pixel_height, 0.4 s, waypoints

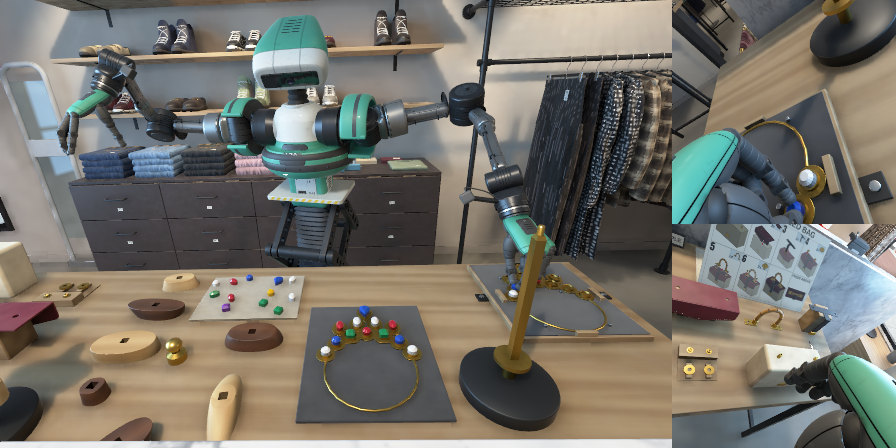R -616 110 848, 0 100 0, -61 0 -79, 96, tips 15 -12 123, 21 106 124, 4 106 125, -13 107 122, -28 104 102. L 369 385 589, -1 100 -2, -23 1 97, 0, tips 15 -37 124, 17 -56 125, 6 -44 70, -10 -41 62, -22 -40 56. Base. Camera 421, -1 38 93, 100 3 0

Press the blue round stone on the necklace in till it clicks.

R096145312500500500500 L518276047502500500500t500493498i501506498m500500501r500500500l500500500 B500500500
